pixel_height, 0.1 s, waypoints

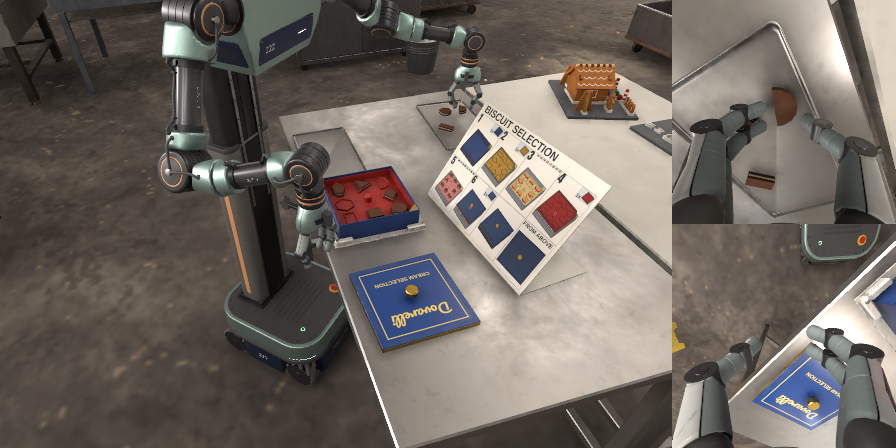R -72 719 741, 0 100 0, 51 0 86, 50, tips 0 -34 145, 12 33 146, -12 33 146. L 441 784 1579, 0 100 0, 94 0 -33, 37, tips 0 28 145, 12 -27 146, -12 -27 147. Base. Camera 822, -2 65 76, 100 4 0

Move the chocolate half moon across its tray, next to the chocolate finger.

R315252103500500500499t500500500i500500500m500500500 L462105030500501500499t500499500i500499500m500500500 B500500501
